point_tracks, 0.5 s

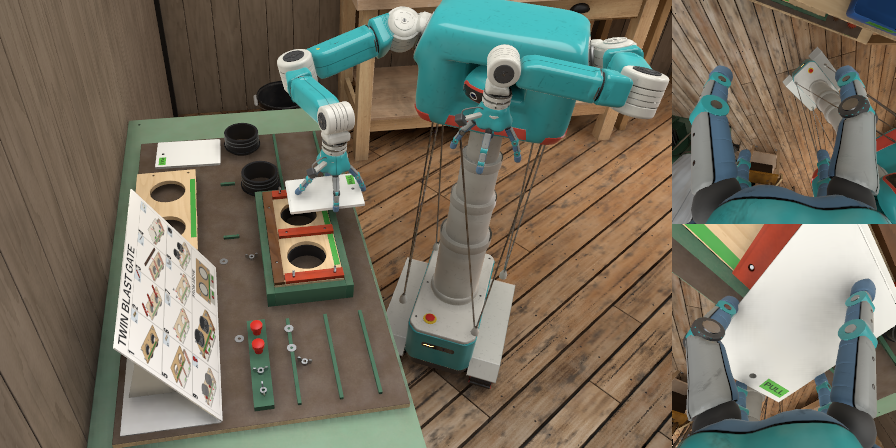R -11 -84 1612, -5 74 67, -16 -67 73, 117, tips 0 -65 123, 85 0 117, 0 65 123, -79 0 120. L 341 -166 1462, -2 75 67, -94 -24 23, 126, tips 0 73 123, 73 0 123, 0 -73 123, -73 0 123. Base. Camera 1135, 2 -75 -67
0: (333.1, 150.5, 1.532)
1: (335.1, 207.2, 1.562)
2: (326.6, 172.9, 1.662)
3: (0.000, -0.065, 0.123)
4: (0.085, 0.000, 0.117)
5: (0.000, 0.065, 0.123)
6: (-0.079, 0.000, 0.120)
10: (494.2, 104.5, 1.382)
11: (452.8, 143.6, 1.479)
12: (516.7, 157.0, 1.445)
13: (0.000, 0.073, 0.123)
14: (0.073, 0.000, 0.123)
15: (0.000, -0.073, 0.123)
16: (-0.073, 0.000, 0.123)
base: (0.000, 0.000, 0.000)

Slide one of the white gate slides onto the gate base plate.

0: (333.0, 152.8, 1.532)
1: (334.5, 207.6, 1.567)
2: (326.9, 176.9, 1.657)
3: (0.000, -0.029, 0.123)
4: (0.086, 0.000, 0.117)
5: (0.000, 0.011, 0.117)
6: (-0.075, 0.000, 0.122)
10: (494.2, 104.4, 1.382)
11: (452.8, 143.4, 1.479)
12: (516.7, 156.8, 1.445)
